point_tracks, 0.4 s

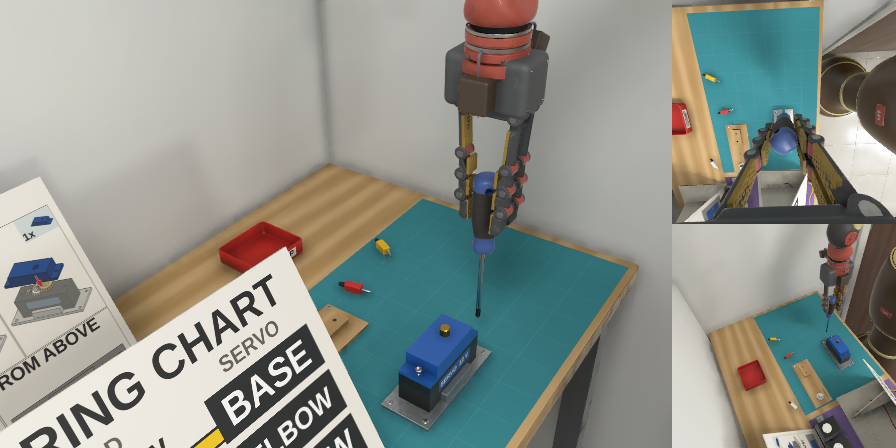R 169 -21 764, 6 84 54, 78 30 -55, 32. Camera 613, -5 -83 -55
0: (491.9, 104.9, 0.700)
1: (464.4, 198.0, 0.778)
2: (505.8, 211.1, 0.750)

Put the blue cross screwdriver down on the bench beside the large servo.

0: (491.2, 136.4, 0.719)
1: (466.0, 224.3, 0.797)
2: (502.0, 236.6, 0.772)
